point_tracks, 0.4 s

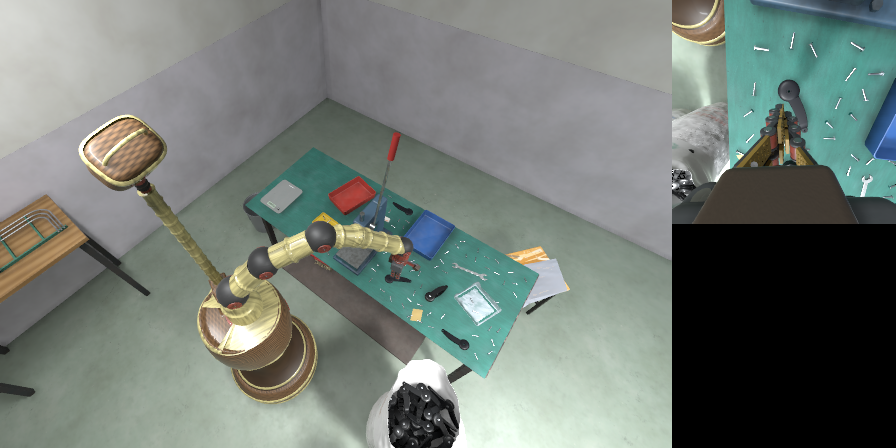R 291 251 1601, 3 56 83, 48 -74 48, 0. Base. Camera 2293, -4 -56 -83
0: (397.8, 263.1, 1.502)
1: (393.9, 276.1, 1.596)
2: (395.5, 272.7, 1.606)
base: (0.000, 0.000, 0.000)

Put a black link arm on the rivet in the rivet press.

0: (401.1, 262.4, 1.514)
1: (396.7, 277.8, 1.602)
2: (399.0, 269.5, 1.626)
